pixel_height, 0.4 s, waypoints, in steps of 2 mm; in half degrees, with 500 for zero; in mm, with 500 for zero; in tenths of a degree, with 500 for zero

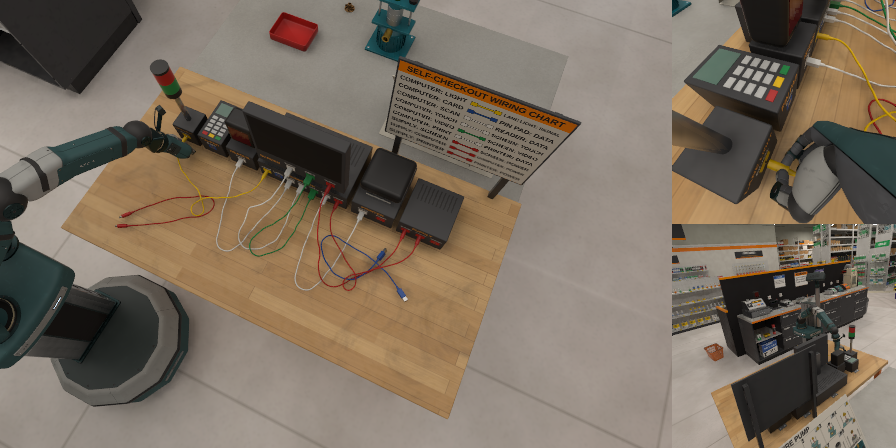R -514 1205 736, -26 71 65, 72 59 -37, 0, tips 17 38 106, 18 58 108, 6 45 62. Base. Camera 2088, 0 94 35, 100 0 0

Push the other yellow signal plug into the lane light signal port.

R182138442501501499500t505526479i507474478m500500500 B500500500
